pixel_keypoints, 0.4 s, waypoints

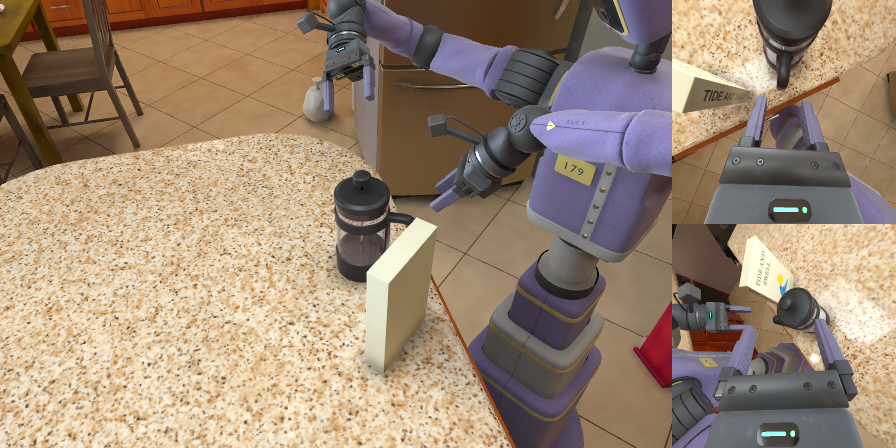R 21 -208 856, 2 97 -24, -83 15 54, 68. L 168 -46 823, -55 46 69, 32 -65 69, 38. Camera 736, -3 -73 -68

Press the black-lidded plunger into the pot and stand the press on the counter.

R510217499534301500490324500 L681365460625409477615459450
